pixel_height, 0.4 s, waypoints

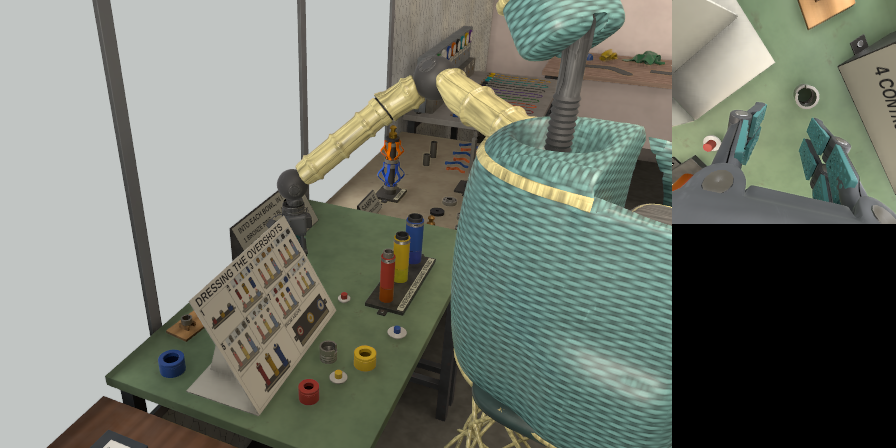R -117 962 1594, 1 100 0, -28 0 96, 55. Base. Camera 1064, 0 47 88, 100 0 0

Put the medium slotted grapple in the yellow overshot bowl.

R281261072500499501500 B500500500
